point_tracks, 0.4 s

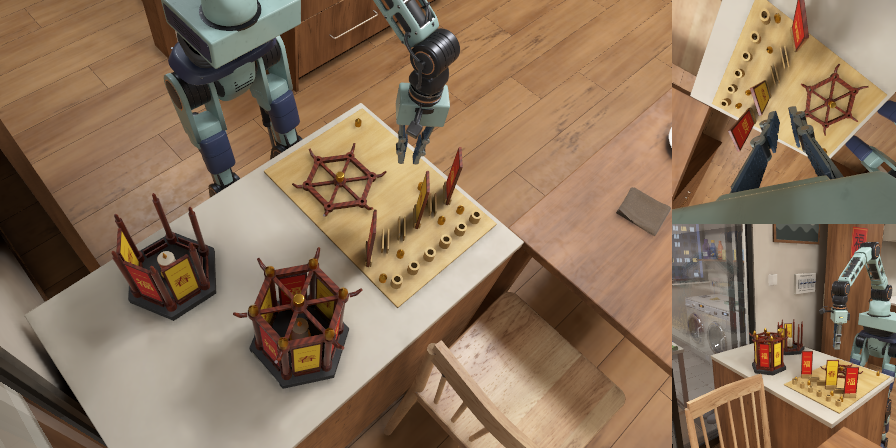R 160 -152 1228, -5 52 85, -100 -5 -3, 20. Base. Camera 1190, 4 -52 -85
0: (418.1, 115.2, 1.126)
1: (417.7, 153.5, 1.229)
2: (399.3, 152.6, 1.228)
base: (0.000, 0.000, 0.000)

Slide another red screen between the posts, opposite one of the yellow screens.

0: (462.7, 107.0, 1.154)
1: (459.4, 145.4, 1.256)
2: (440.2, 144.0, 1.256)
